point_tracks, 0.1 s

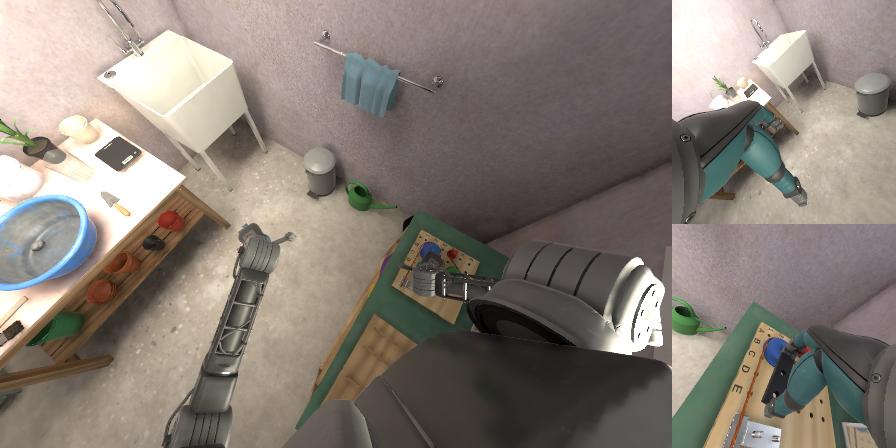R 331 161 864, 6 39 92, 68 -69 25, 82, tips 15 0 124, 24 97 127, 6 96 125, -10 43 56. L -230 60 719, 0 36 93, 67 69 -27, 96, tips 15 12 123, 21 -106 124, 4 -106 125, -13 -107 122. Base. Camera 972, 0 -36 -93
0: (431.3, 256.9, 0.753)
1: (413.1, 274.8, 0.851)
2: (428.4, 255.2, 0.877)
3: (0.015, 0.000, 0.124)
4: (0.024, 0.097, 0.127)
5: (0.006, 0.096, 0.125)
6: (-0.010, 0.043, 0.056)
10: (250.0, 228.9, 0.607)
11: (274.0, 254.8, 0.703)
12: (252.9, 228.9, 0.734)
13: (0.015, 0.012, 0.123)
14: (0.021, -0.106, 0.124)
15: (0.004, -0.106, 0.125)
16: (-0.013, -0.107, 0.122)
base: (0.000, 0.000, 0.000)

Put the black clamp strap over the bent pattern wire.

0: (430.6, 259.0, 0.751)
1: (415.3, 276.1, 0.849)
2: (425.1, 257.0, 0.874)
3: (0.017, 0.036, 0.122)
4: (0.022, 0.084, 0.129)
5: (0.006, 0.075, 0.123)
10: (249.9, 229.0, 0.607)
11: (274.0, 254.8, 0.703)
12: (252.8, 229.0, 0.734)
